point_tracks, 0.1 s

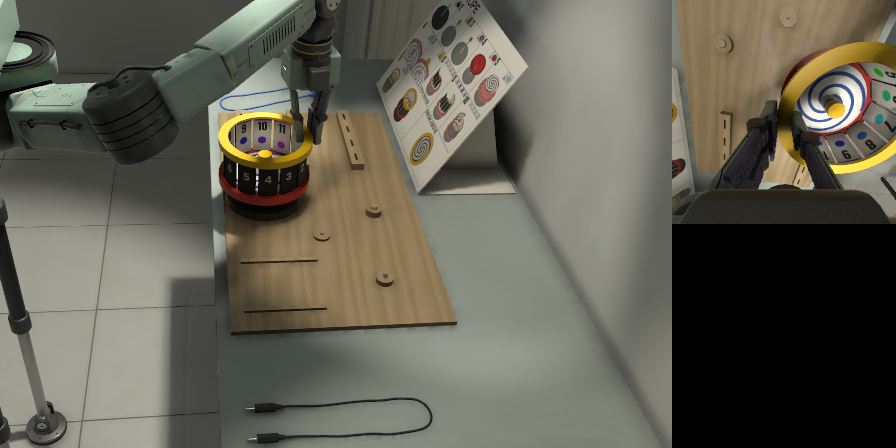R -50 -159 1307, -8 78 62, -94 16 -32, 15. Base. Camera 826, 9 -78 -61
0: (309.5, 64.9, 1.233)
1: (315.1, 127.9, 1.313)
2: (295.5, 130.4, 1.302)
base: (0.000, 0.000, 0.000)

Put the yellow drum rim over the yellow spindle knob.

0: (309.6, 66.1, 1.234)
1: (313.1, 129.2, 1.313)
2: (297.3, 131.2, 1.304)
